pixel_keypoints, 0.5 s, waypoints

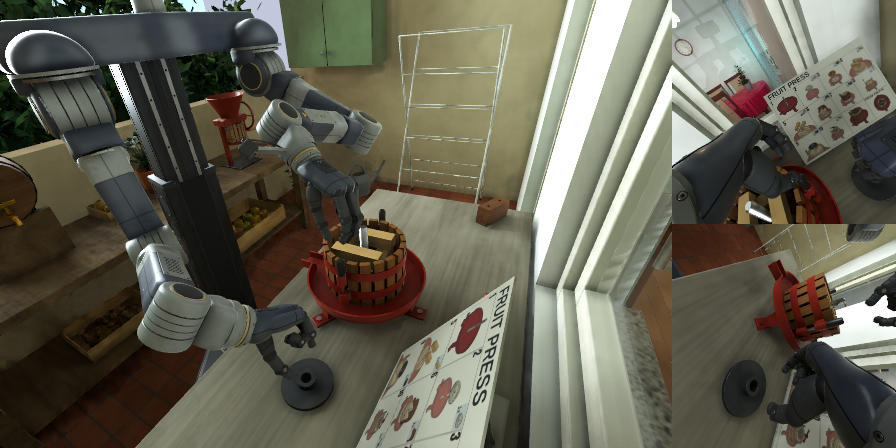R -63 230 548, 46 83 31, 49 -53 69, 32, tips 15 14 124, 15 79 125, 6 44 73, -10 41 65, -22 39 59. L 0 18 565, 15 95 26, -76 -5 65, 28, tips 15 -25 124, 24 -69 125, 7 -68 125, -10 -40 65, -22 -39 59. Base. Camera 563, -8 -85 -53

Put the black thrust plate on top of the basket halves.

R428624510455721506473680512t500500500i499501500m500500502r500499502l501500501 L497370417496478435521481424t500501500i500499501m500499500r500500500l500500500
